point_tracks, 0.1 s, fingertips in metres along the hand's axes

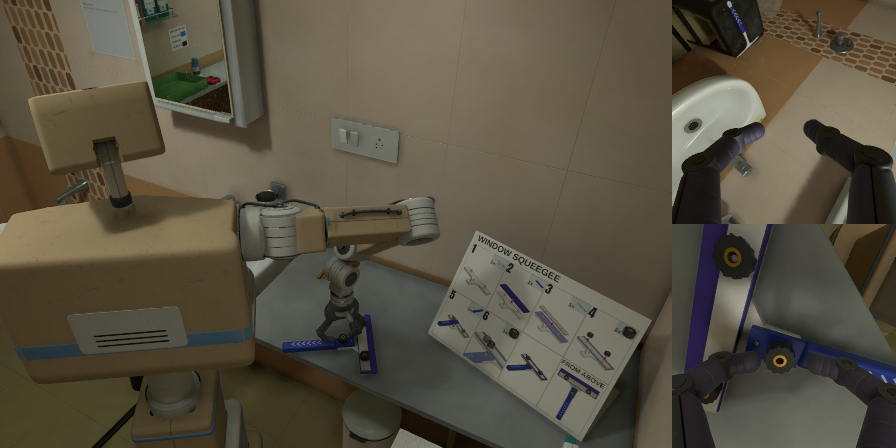R 15 312 1389, 0 82 57, -94 20 -29, 37, tips 0 -27 130, 0 26 130. L -715 -9 1430, -18 -6 98, -51 -85 -14, 35, tips 0 26 146, 0 -25 146. Base. Camera 1076, -1 -82 -57
0: (340.8, 305.9, 1.321)
1: (350.4, 335.4, 1.398)
2: (330.8, 341.0, 1.381)
3 thumb: (0.000, -0.027, 0.130)
4 index: (0.000, 0.026, 0.130)
10: (64.2, 222.2, 1.313)
11: (73.1, 211.2, 1.427)
12: (84.6, 228.0, 1.434)
13 thumb: (0.000, 0.026, 0.146)
14 index: (0.000, -0.025, 0.146)
base: (0.000, 0.000, 0.000)

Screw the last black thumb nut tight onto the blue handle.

0: (341.0, 306.4, 1.320)
1: (348.0, 333.1, 1.405)
2: (333.5, 344.7, 1.371)
3 thumb: (0.000, -0.028, 0.130)
4 index: (0.000, 0.027, 0.130)
10: (64.2, 222.3, 1.313)
11: (73.1, 211.4, 1.427)
12: (84.6, 228.1, 1.435)
14 index: (0.000, -0.026, 0.146)
